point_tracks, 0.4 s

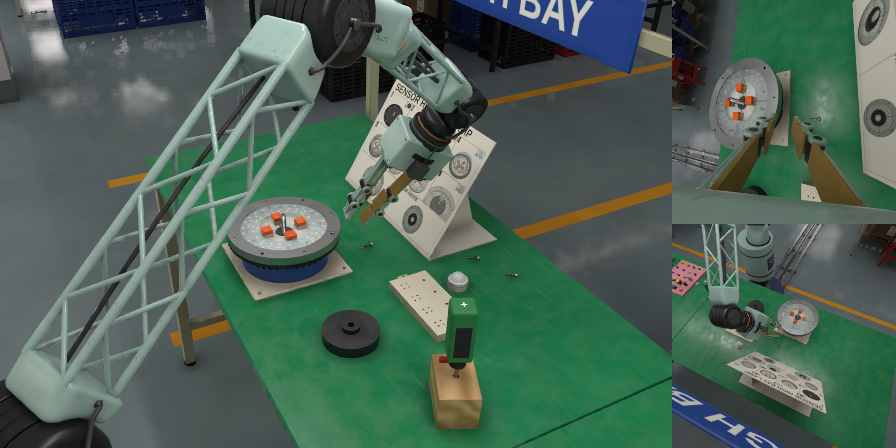R 54 -28 1500, -53 62 57, 82 24 51, 34. Camera 913, -1 -84 -54
0: (391.3, 173.9, 1.431)
1: (349.6, 207.1, 1.486)
2: (369.3, 213.1, 1.514)

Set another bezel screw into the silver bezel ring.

0: (384.2, 167.5, 1.458)
1: (360.1, 215.7, 1.504)
2: (371.5, 207.3, 1.546)
